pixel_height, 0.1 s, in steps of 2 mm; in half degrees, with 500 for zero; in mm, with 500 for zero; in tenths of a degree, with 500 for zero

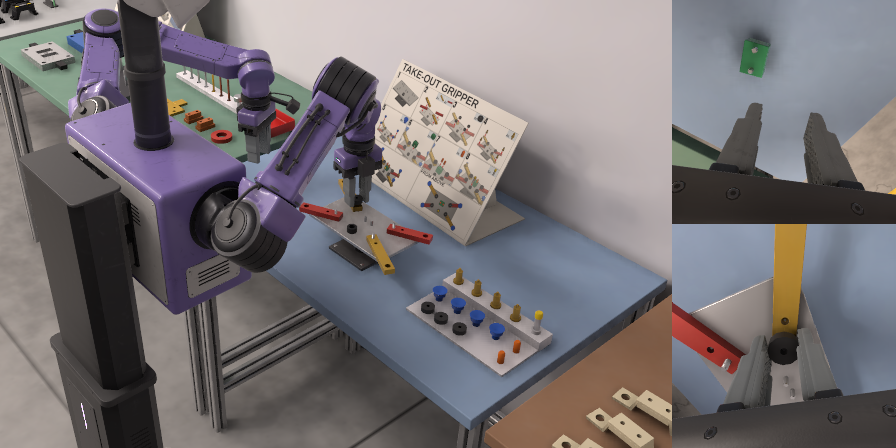R 58 989 1570, 0 100 0, 88 0 48, 27. L -169 967 1727, 1 100 0, -41 0 -91, 40. Base. Camera 1938, 1 56 83, 100 -1 0

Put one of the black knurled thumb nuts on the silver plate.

R356197474500488500515 L258152485 B500500500
